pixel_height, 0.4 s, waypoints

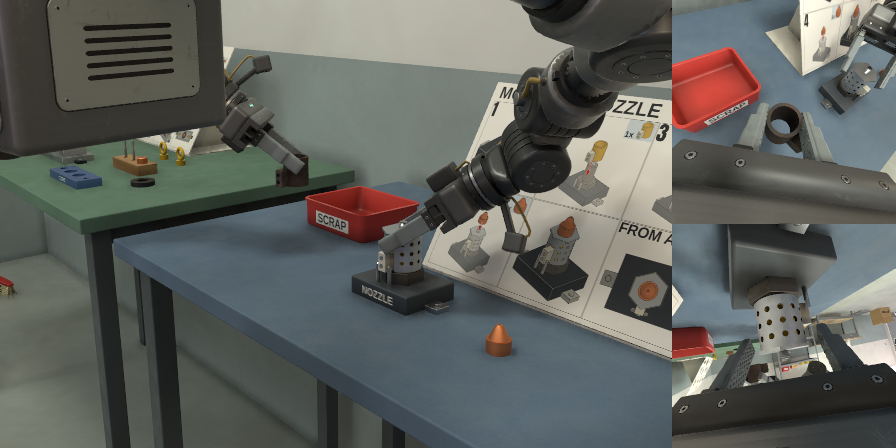R 83 307 986, -76 58 30, -37 0 -93, 78. L -61 247 1172, 78 62 -9, -12 0 -99, 38. Base. Camera 395, 0 28 96, 100 1 0

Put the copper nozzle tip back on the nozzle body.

R429201138498501498500 L296160149500500500462 B500500500
